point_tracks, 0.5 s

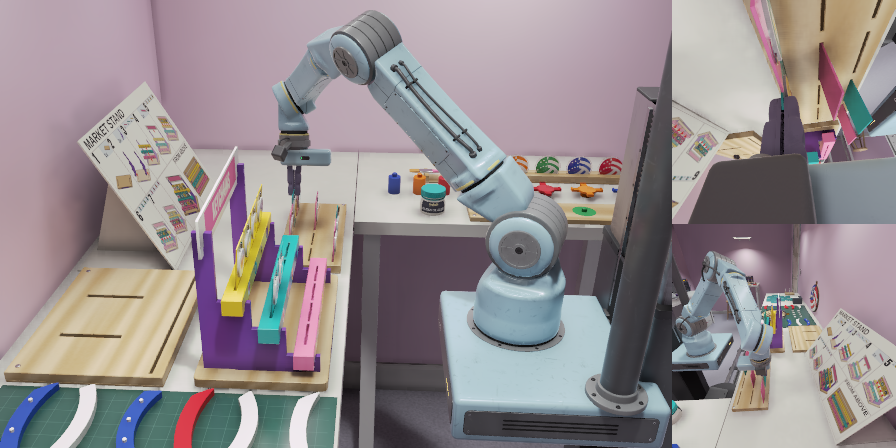R -89 -73 1505, -1 98 18, 100 2 -5, 1. Base. Camera 1498, 0 -90 -44
0: (293.3, 131.9, 1.482)
1: (288.3, 188.5, 1.505)
2: (298.0, 188.7, 1.504)
base: (0.000, 0.000, 0.000)

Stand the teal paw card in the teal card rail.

0: (293.1, 89.5, 1.427)
1: (288.1, 148.9, 1.450)
2: (297.8, 149.1, 1.449)
